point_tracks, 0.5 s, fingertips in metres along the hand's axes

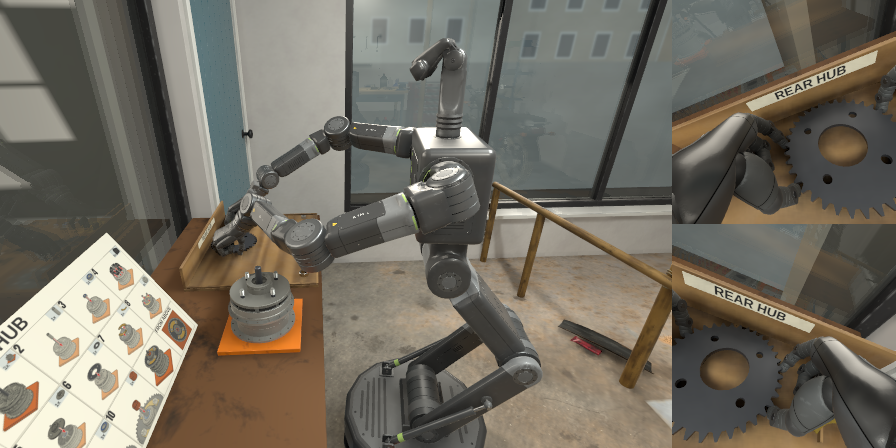R -350 25 1332, 0 99 15, -100 -1 5, 23, tips 13 20 124, 21 81 125, 6 35 72, -9 33 68, -20 34 61. L -342 92 1193, -2 74 67, 99 -8 12, 25, tips 13 -18 124, 20 -80 126, 6 -36 72, -9 -33 68, -20 -34 62. Base. Camera 617, 0 -90 -43
0: (237.4, 197.0, 1.314)
1: (244.6, 230.0, 1.331)
2: (232.9, 229.9, 1.334)
3 thumb: (0.013, 0.020, 0.124)
4 index: (0.021, 0.081, 0.125)
5 middle: (0.006, 0.035, 0.072)
6 ring: (-0.009, 0.033, 0.068)
7 little: (-0.020, 0.034, 0.061)
10: (223.1, 224.1, 1.112)
11: (236.8, 250.7, 1.196)
12: (222.7, 251.9, 1.190)
13 thumb: (0.013, -0.018, 0.124)
14 index: (0.020, -0.080, 0.126)
15 middle: (0.006, -0.036, 0.072)
16 ring: (-0.009, -0.033, 0.068)
17 little: (-0.020, -0.034, 0.062)
base: (0.000, 0.000, 0.000)

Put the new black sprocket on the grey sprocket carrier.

0: (236.7, 198.6, 1.302)
1: (243.7, 232.0, 1.319)
2: (232.4, 231.9, 1.321)
3 thumb: (0.023, 0.021, 0.124)
4 index: (0.023, 0.077, 0.125)
6 ring: (-0.009, 0.033, 0.067)
7 little: (-0.019, 0.034, 0.062)
10: (224.5, 222.3, 1.125)
11: (235.6, 248.8, 1.208)
12: (226.3, 249.6, 1.204)
13 thumb: (0.026, -0.027, 0.124)
14 index: (0.023, -0.080, 0.124)
15 middle: (0.005, -0.036, 0.072)
16 ring: (-0.010, -0.032, 0.067)
17 little: (-0.019, -0.034, 0.062)
